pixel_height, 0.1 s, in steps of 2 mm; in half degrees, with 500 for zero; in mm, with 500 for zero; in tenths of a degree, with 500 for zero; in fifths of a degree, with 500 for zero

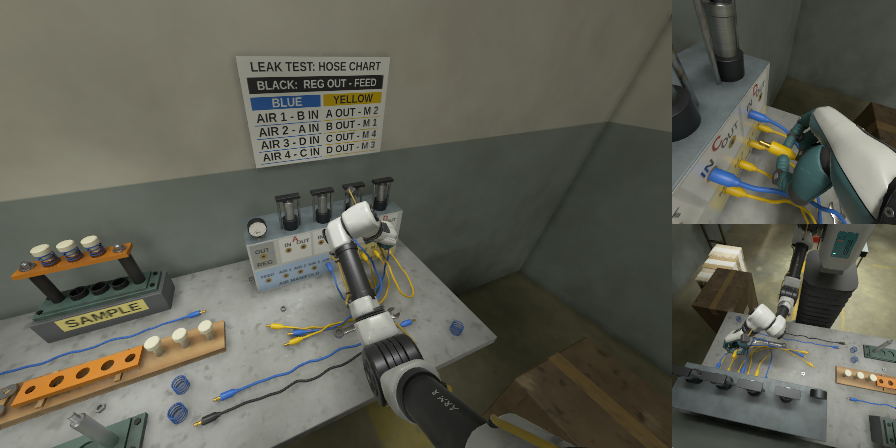R 124 489 617, -16 90 41, 94 1 35, 1, tips 18 38 106, 18 62 108, 6 45 63, -10 43 56, -22 42 51. Base. Head -22 33. Camera 1499, 0 56 83, 100 -1 0

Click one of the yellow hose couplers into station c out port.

R369243493500500500499t503523483i505476484m500499500r500500500l500500500 B500500500
